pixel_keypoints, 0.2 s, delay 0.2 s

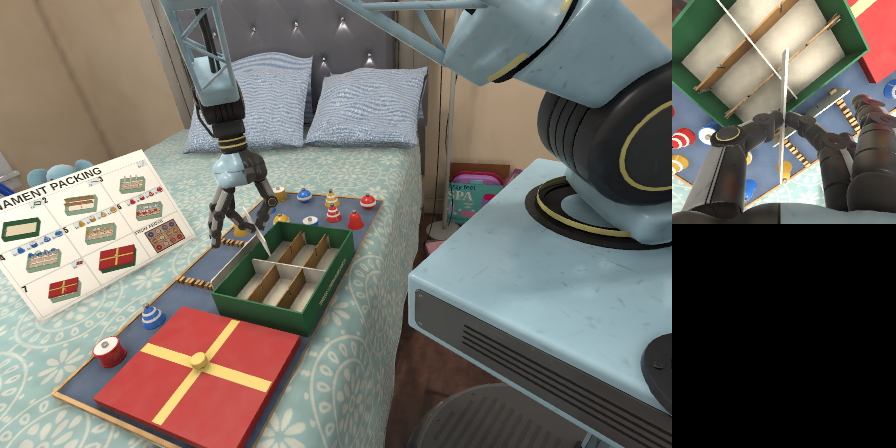R -194 -1 833, 15 91 40, -89 30 -34, 0, tips 0 -12 175, 30 96 176, 0 8 177, -30 94 176. Base. Camera 570, -12 -84 -54

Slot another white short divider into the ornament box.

R425424496441493500434498495t500518491i500499500m500473484r500500500 B500500500
